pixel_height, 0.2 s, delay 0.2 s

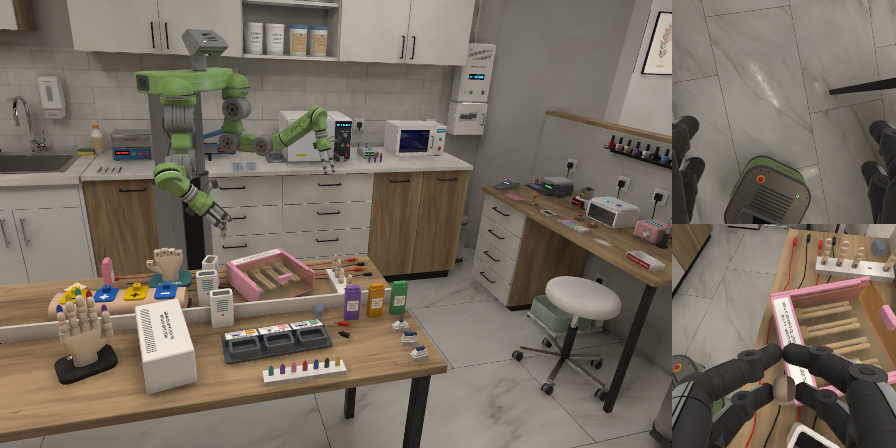R -357 608 1461, 62 72 32, 46 0 -89, 0, tips 18 -8 144, 18 7 143, -18 15 146, -18 -15 146. L -8 575 2120, 25 96 -8, 5 -10 -99, 126, tips 18 74 147, 18 -74 147, -18 -74 147, -18 74 147. Base. Camera 836, 2 38 93, 100 -5 0

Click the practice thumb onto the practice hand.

R224221229500500500500t500500500i500500500m500491497r500509497 L328167261500500500500 B428480392
